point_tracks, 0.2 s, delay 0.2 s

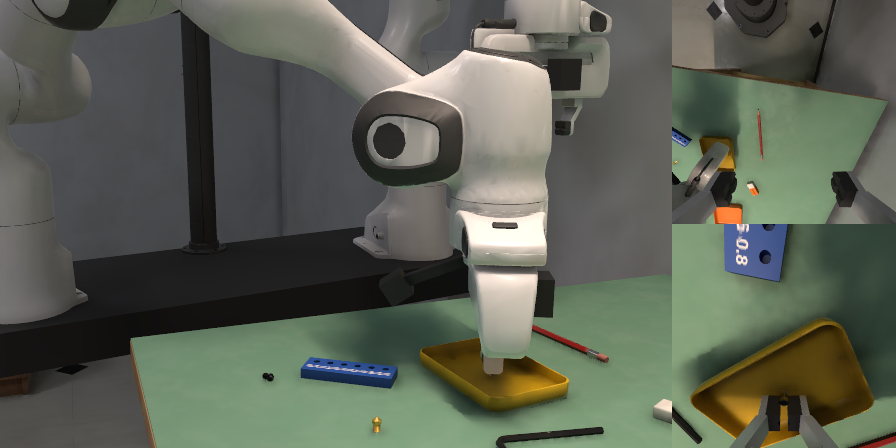R 150 126 706, 0 98 20, 11 -20 97, 6. L 245 -119 898, 0 98 21, 88 -10 47, 80. Camera 294, 0 -98 -21
0: (496.0, 232.5, 0.681)
1: (492.2, 359.3, 0.693)
2: (489.6, 349.2, 0.718)
10: (540.4, 24.7, 0.874)
11: (565.0, 124.4, 0.922)
12: (503.6, 127.6, 0.875)

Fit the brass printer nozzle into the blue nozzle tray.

0: (496.2, 227.1, 0.680)
1: (493.2, 357.4, 0.684)
2: (489.1, 341.3, 0.725)
10: (540.6, 24.8, 0.874)
11: (565.1, 124.5, 0.922)
12: (503.8, 127.7, 0.875)
